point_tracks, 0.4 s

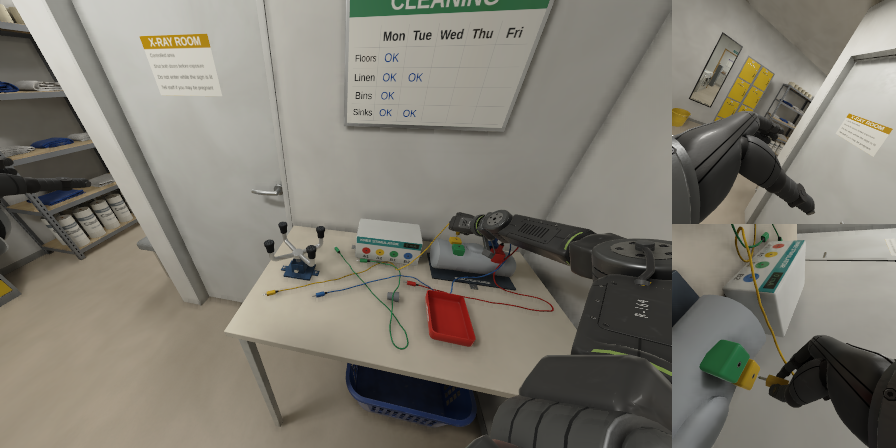R 432 23 790, 43 18 88, -83 -29 47, 3, tips 14 28 105, 13 49 106, 6 38 52, -9 36 47, -18 35 43. L -401 -67 306, 2 -39 92, 97 23 7, 81, tips 13 10 103, 18 -89 104, 3 -89 105, -11 -90 102, -24 -88 86. Base. Head -28 33. Camera 604, 0 -84 -55
0: (459.7, 223.2, 0.684)
1: (461.2, 230.4, 0.784)
2: (454.1, 228.5, 0.795)
3: (0.014, 0.028, 0.105)
4: (0.013, 0.049, 0.106)
5: (0.006, 0.038, 0.052)
6: (-0.009, 0.036, 0.047)
7: (-0.018, 0.035, 0.043)
10: (-129.4, 198.8, 0.195)
11: (79.6, 182.5, 0.309)
12: (1.1, 164.7, 0.302)
13: (0.013, 0.010, 0.103)
14: (0.018, -0.089, 0.104)
15: (0.003, -0.089, 0.105)
16: (-0.011, -0.090, 0.102)
17: (-0.024, -0.088, 0.086)
base: (0.000, 0.000, 0.000)
head: (-0.488, 0.575)

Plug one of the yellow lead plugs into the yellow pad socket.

0: (459.1, 227.4, 0.690)
1: (460.2, 233.5, 0.791)
2: (454.1, 231.7, 0.800)
3: (0.015, 0.039, 0.101)
4: (0.015, 0.039, 0.103)
6: (-0.009, 0.037, 0.047)
7: (-0.018, 0.034, 0.043)
10: (-129.3, 198.8, 0.195)
11: (79.7, 182.4, 0.309)
12: (1.2, 164.7, 0.302)
head: (-0.485, 0.578)
